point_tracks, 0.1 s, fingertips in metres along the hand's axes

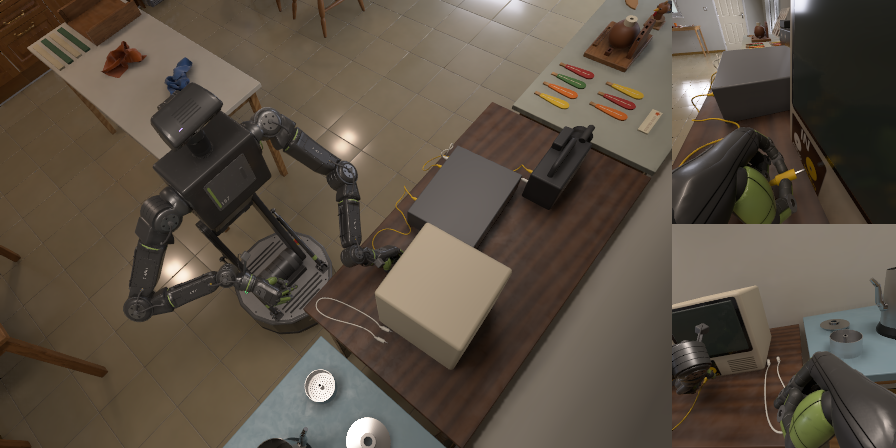R -141 212 1460, 77 -5 64, 52 63 -58, 0, tips 21 44 80, 17 48 124, 6 44 75, -10 41 66, -22 39 60. L 235 162 1566, 55 67 50, -61 73 -30, 0, tips 18 -36 107, 19 -56 109, 7 -46 61, -10 -44 55, -22 -42 50. Base. Camera 1501, -14 -48 -87
0: (261.7, 291.3, 1.383)
1: (291.7, 284.0, 1.465)
2: (294.4, 288.2, 1.454)
3 thumb: (0.021, 0.044, 0.080)
4 index: (0.017, 0.048, 0.124)
5 middle: (0.006, 0.044, 0.075)
6 ring: (-0.010, 0.041, 0.066)
7 little: (-0.022, 0.039, 0.060)
10: (383.7, 246.8, 1.506)
11: (398.6, 270.2, 1.563)
12: (401.8, 265.9, 1.569)
13 thumb: (0.018, -0.036, 0.107)
14 index: (0.019, -0.056, 0.109)
15 middle: (0.007, -0.046, 0.061)
16 ring: (-0.010, -0.044, 0.055)
17 little: (-0.022, -0.042, 0.050)
base: (0.000, 0.000, 0.000)

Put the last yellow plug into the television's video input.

0: (261.7, 291.4, 1.383)
1: (291.7, 284.0, 1.465)
2: (294.5, 288.3, 1.454)
7 little: (-0.022, 0.038, 0.061)
10: (384.3, 246.9, 1.506)
11: (398.9, 270.6, 1.564)
12: (402.2, 266.2, 1.570)
13 thumb: (0.020, -0.051, 0.098)
14 index: (0.021, -0.041, 0.099)
15 middle: (0.007, -0.045, 0.062)
17 little: (-0.022, -0.043, 0.049)
